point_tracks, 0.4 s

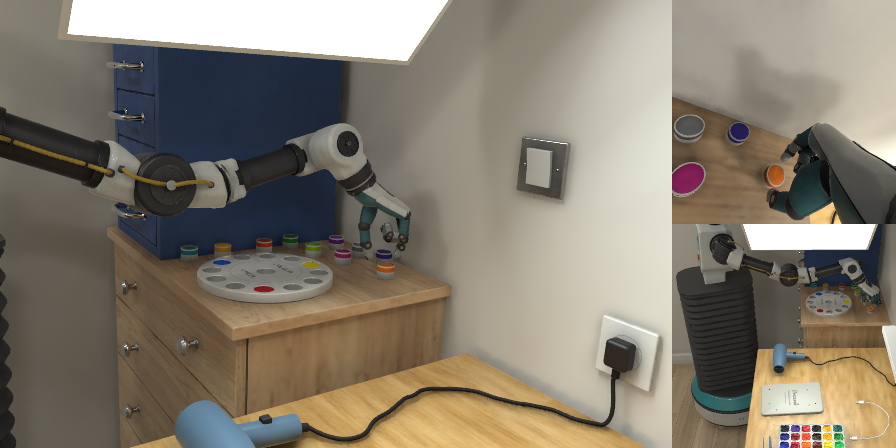R 88 51 1209, -5 97 23, 96 -1 26, 24, tips 15 20 125, 16 74 125, 6 44 74, -10 40 66, -21 39 60. Base. Camera 377, 5 -97 -23
0: (387.0, 187.0, 1.181)
1: (371.2, 251.1, 1.203)
2: (393.5, 250.5, 1.214)
3: (0.015, 0.020, 0.125)
4: (0.016, 0.074, 0.125)
5: (0.006, 0.044, 0.074)
6: (-0.010, 0.040, 0.066)
7: (-0.021, 0.039, 0.060)
base: (0.000, 0.000, 0.000)

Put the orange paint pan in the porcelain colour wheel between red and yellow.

0: (387.7, 195.5, 1.185)
1: (373.5, 259.2, 1.208)
2: (392.8, 258.7, 1.218)
3: (0.015, 0.023, 0.125)
4: (0.016, 0.071, 0.125)
5: (0.006, 0.043, 0.074)
6: (-0.011, 0.040, 0.066)
7: (-0.020, 0.039, 0.060)
